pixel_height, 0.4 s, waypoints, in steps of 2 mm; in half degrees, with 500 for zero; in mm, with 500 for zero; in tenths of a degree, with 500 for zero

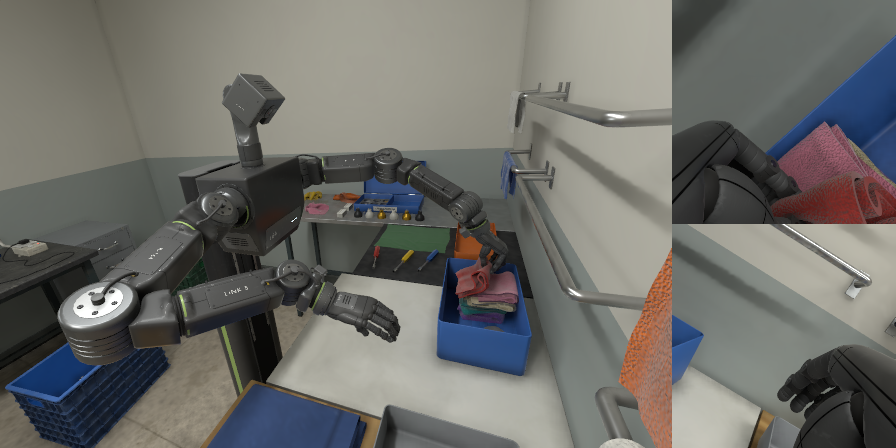R 46 435 494, 46 89 4, 82 -41 -39, 57, tips 12 4 105, 17 74 106, 3 74 105, -11 74 102, -23 75 91. L 404 501 785, -10 99 4, -92 -11 38, 5, tips 10 -26 105, 19 -43 106, 3 -44 106, -11 -40 103, -23 -40 92. Base. Camera 1447, -4 38 93, 100 9 0

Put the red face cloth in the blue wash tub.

R379328506501500500501t500500500i500501500m500500500r500500500l500499500 L494270471500500500495t504478492i498511495m501507497r500501499l500499500 B500500500
